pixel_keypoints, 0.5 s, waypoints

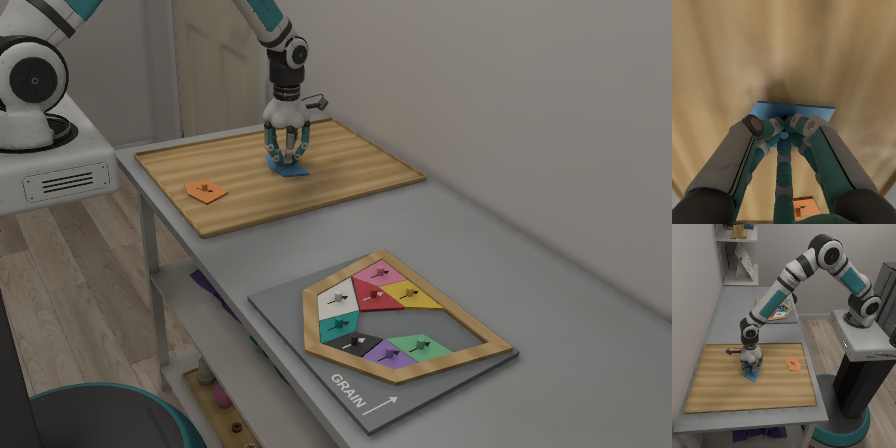R -118 -153 1446, -6 86 51, -34 46 -82, 9, tips 0 -13 147, 12 -4 147, 7 10 148, -7 11 148, -12 -4 148. Base. Camera 641, 6 -86 -51

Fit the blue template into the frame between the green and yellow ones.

R451313487453383490447391486t500521485i471509478m482474476r517475478l529510476 B500500500
